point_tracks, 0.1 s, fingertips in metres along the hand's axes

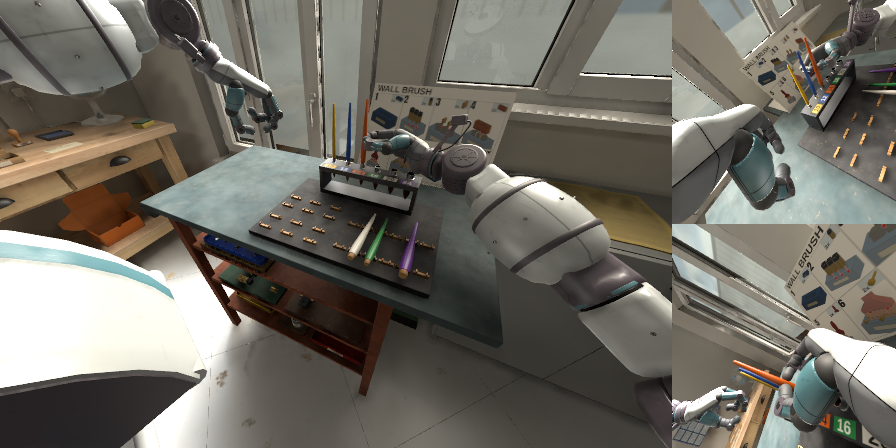R 67 -219 584, -99 -10 7, 11 -55 83, 0, tips 24 43 133, 27 70 135, 9 56 80. L -206 -245 605, 0 77 64, -83 35 -43, 9, tips 24 -37 133, 27 -78 135, 9 -54 93. Camera 388, 0 -77 -64
0: (407.4, 142.5, 0.576)
1: (360.7, 140.1, 0.576)
2: (360.8, 138.3, 0.592)
3 thumb: (0.024, 0.043, 0.133)
4 index: (0.027, 0.070, 0.135)
5 middle: (0.009, 0.056, 0.080)
10: (247.8, 79.9, 0.529)
11: (253.5, 133.2, 0.599)
12: (263.8, 131.3, 0.611)
13 thumb: (0.024, -0.037, 0.133)
14 index: (0.027, -0.078, 0.135)
15 middle: (0.009, -0.054, 0.093)

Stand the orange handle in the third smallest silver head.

0: (407.0, 144.4, 0.579)
1: (360.5, 142.0, 0.579)
2: (360.6, 140.1, 0.595)
3 thumb: (0.025, 0.045, 0.132)
4 index: (0.027, 0.068, 0.134)
5 middle: (0.009, 0.055, 0.081)
10: (247.9, 80.0, 0.529)
11: (253.6, 133.3, 0.599)
12: (263.9, 131.4, 0.612)
